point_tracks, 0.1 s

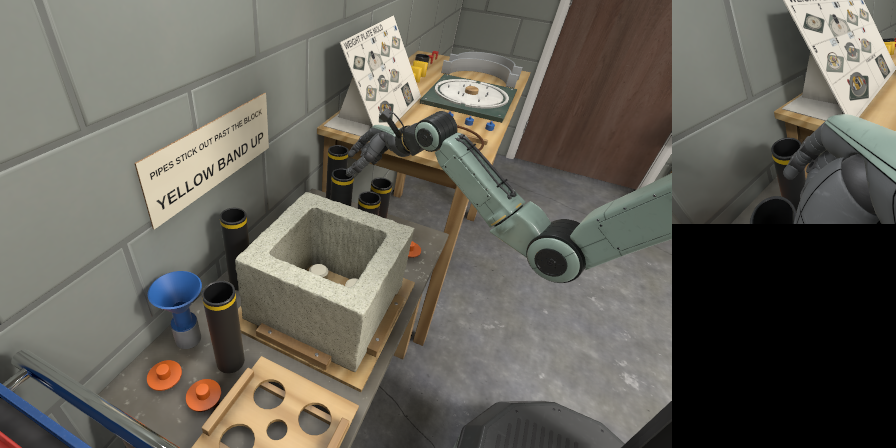R 43 -164 1082, -71 52 47, 7 -61 79, 50, tips 19 9 149, 20 104 150, 8 53 90, -13 48 80. Base. Camera 800, 6 -78 -62
0: (387.3, 131.0, 1.026)
1: (351.2, 166.6, 1.055)
2: (352.2, 153.4, 1.110)
3: (0.019, 0.009, 0.149)
4: (0.020, 0.104, 0.150)
5: (0.008, 0.053, 0.090)
6: (-0.013, 0.048, 0.080)
base: (0.000, 0.000, 0.000)

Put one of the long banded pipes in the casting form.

0: (385.5, 131.0, 1.036)
1: (349.2, 165.8, 1.066)
2: (350.7, 152.5, 1.121)
